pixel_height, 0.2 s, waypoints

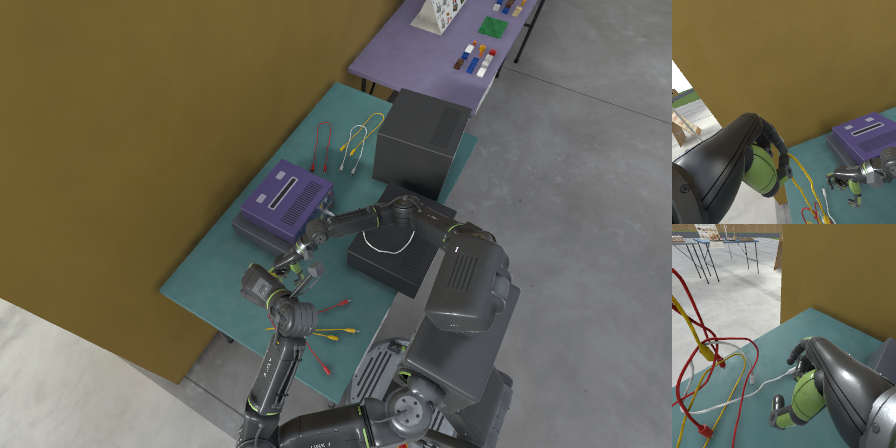R -171 1262 514, -2 84 -54, -100 0 4, 32, tips 15 14 109, 16 80 110, 6 44 74, -10 40 66, -21 40 60. L -172 903 391, -8 88 47, 84 31 -45, 0, tips 17 -39 107, 19 -51 109, 7 -45 63, -10 -44 56, -22 -42 50. Base. Camera 1391, 0 86 51, 100 0 0

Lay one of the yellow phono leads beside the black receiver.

R286281166486509501501t500499500i500500500m501500500r500500500l500500500 L265274488500500500501t504480486i505520483m500500500r500500500l500500500 B500500500
